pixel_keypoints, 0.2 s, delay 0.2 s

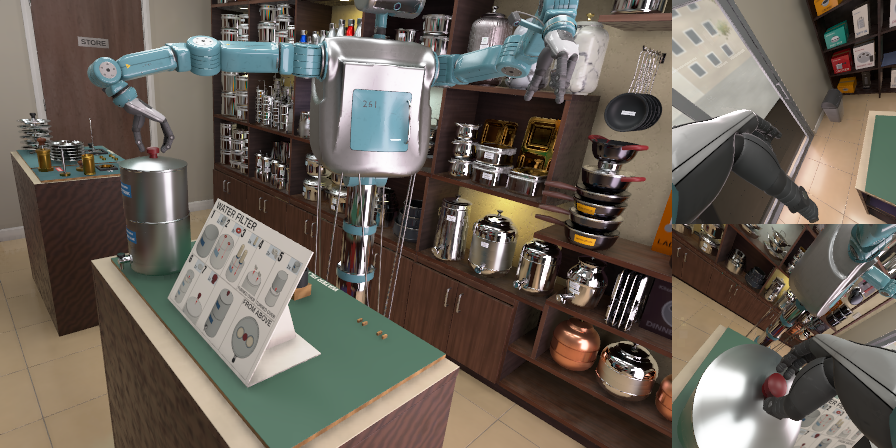R -522 -219 1245, -7 94 33, 92 -7 39, 40, tips 16 19 124, 24 74 125, 6 74 126. L 426 -261 894, -25 93 28, -10 -31 94, 72, tips 15 12 123, 15 -106 124, 6 -44 75. Base. Camera 632, 7 -94 -34

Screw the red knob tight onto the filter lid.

R315320501310387485325382517t500500500i500500500m500500500 L728217501692308504719310497t500500500i500500500m500500500 B500500500
